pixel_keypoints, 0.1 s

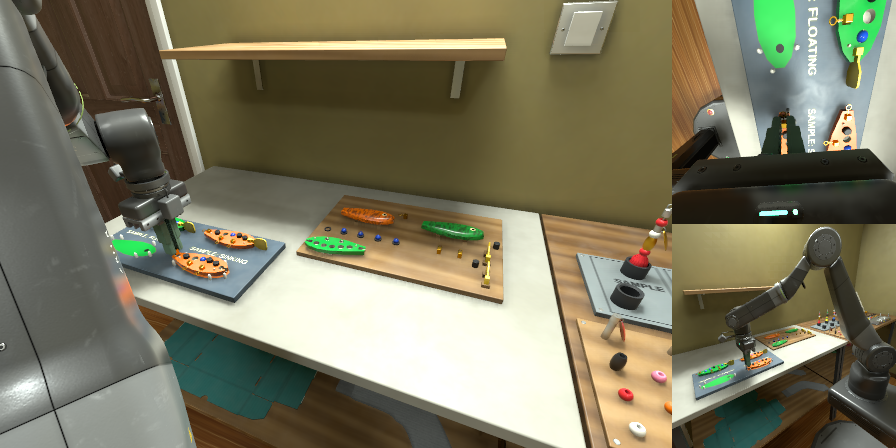R -325 44 650, 4 85 53, 38 -50 78, 7. Base. Camera 421, -3 -85 -53

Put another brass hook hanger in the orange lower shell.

R318455504334539508341530500 B500500500
